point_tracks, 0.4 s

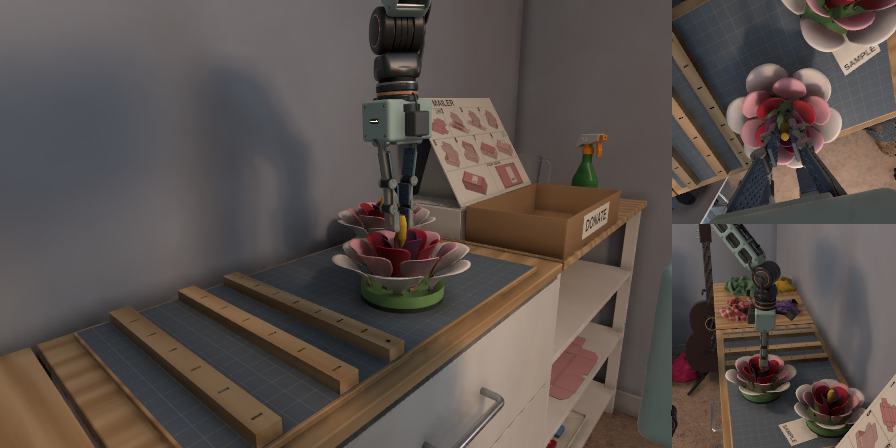R 101 -11 704, 5 97 22, 79 -17 58, 17. Base. Camera 1108, -3 -97 -25
0: (396.7, 140.6, 0.677)
1: (389.4, 218.0, 0.693)
2: (405.9, 214.2, 0.715)
base: (0.000, 0.000, 0.000)

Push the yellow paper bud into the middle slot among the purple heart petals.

0: (403.9, 151.8, 0.674)
1: (393.6, 228.6, 0.693)
2: (409.6, 224.8, 0.715)
